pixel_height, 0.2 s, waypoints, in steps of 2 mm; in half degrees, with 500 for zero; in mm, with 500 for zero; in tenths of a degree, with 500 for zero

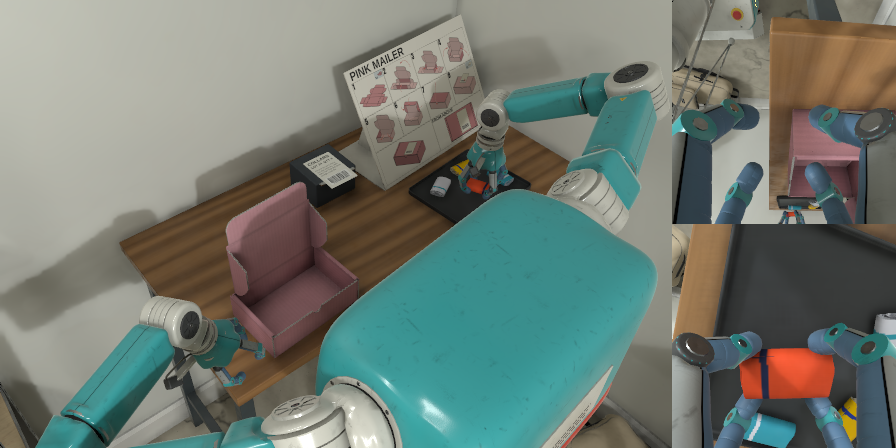R 333 988 1138, -1 100 0, -28 0 96, 47, tips 0 -29 122, 31 0 122, 0 31 122, -32 0 122. L -172 947 641, 35 88 31, -94 34 11, 50, tips 0 32 123, 32 0 123, 0 -31 123, -32 0 123. Base. Camera 1841, 0 70 72, 100 1 0

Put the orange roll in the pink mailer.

R477172453500500500485t500511496i485500495m500484495r515500495 L240356447500500500501t500500500i500500500m500500500r500500500 B500500500
